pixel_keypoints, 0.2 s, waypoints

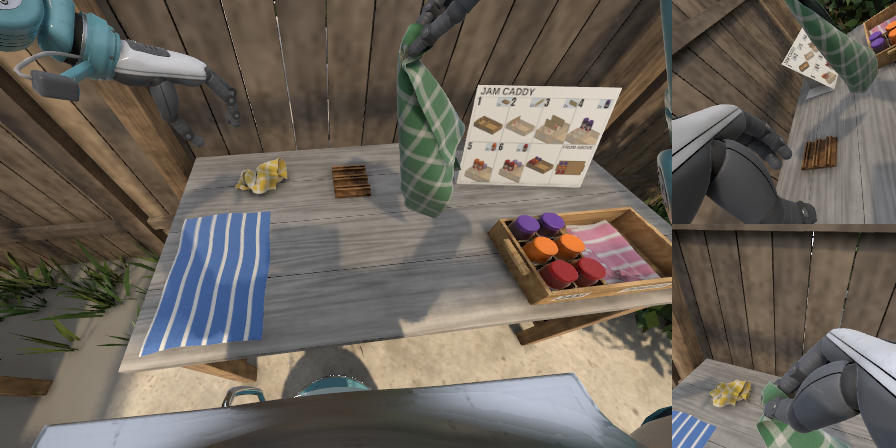R 108 -241 324, -64 51 57, -10 -79 60, 0, tips 16 41 124, 22 50 126, 4 46 125. L -200 -158 399, 13 51 85, -75 62 -25, 50, tips 15 -14 125, 21 -80 125, 4 -78 125. Base. Camera 1394, 0 -60 -80

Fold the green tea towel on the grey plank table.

R673106499582235495577226504t503533483i496475486m500490493 L321231495356373494396337498t500501500i500500500m500499500 B500500500
